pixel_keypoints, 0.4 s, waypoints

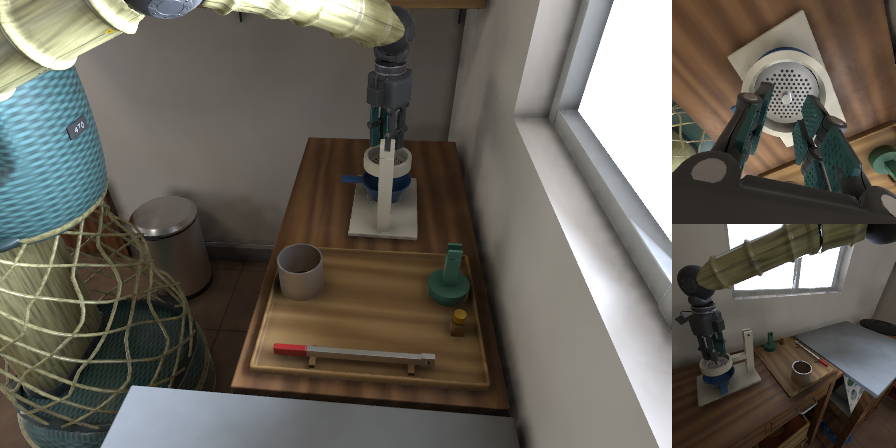R 112 -186 1020, 2 79 62, 62 48 -63, 33. Base. Camera 655, -2 -78 -62

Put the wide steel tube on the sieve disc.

R520282465509356473530373461 B500500500
